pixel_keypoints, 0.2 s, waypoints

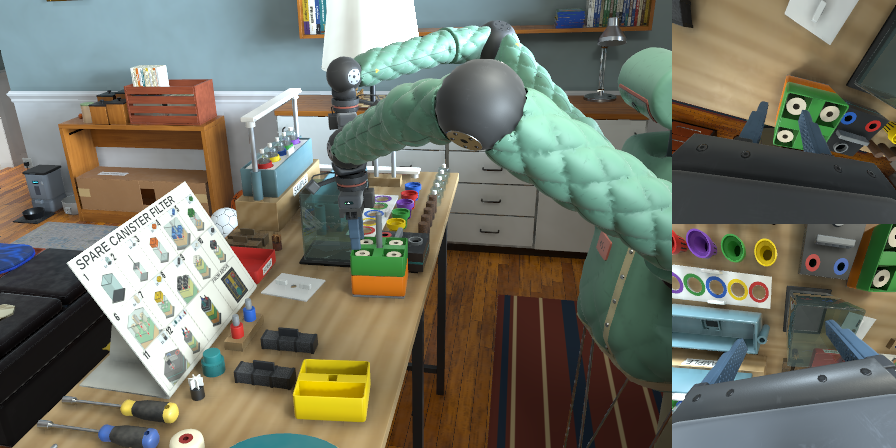R 32 -174 1605, 6 92 39, 7 39 -92, 110. L 47 32 1371, 10 92 38, 16 -40 90, 44. Base. Camera 717, -5 -92 -39

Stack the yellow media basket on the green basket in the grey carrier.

R509330500509388500513410500 L507457466516526467512545465 B500500500
